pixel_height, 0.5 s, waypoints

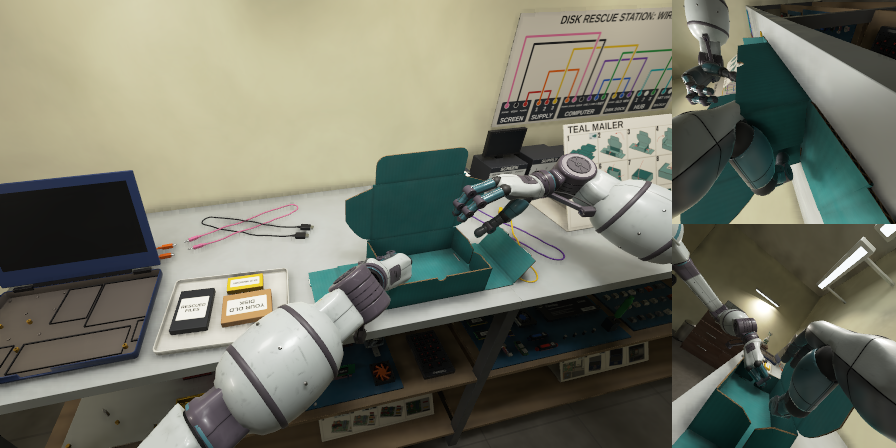R 307 444 614, -70 71 -12, -68 -70 -19, 67, tips 22 15 153, 30 102 155, 6 102 154. L 87 551 603, -26 45 86, -96 -1 -29, 0, tips 24 -43 134, 28 -61 134, 8 -58 77. Base. Camera 586, -1 58 81, 100 2 0

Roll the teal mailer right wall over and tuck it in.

R511216133507501497501t500500500i500500500m500500500 L373263021510500501500t504479489i503514489m500501502 B500500500
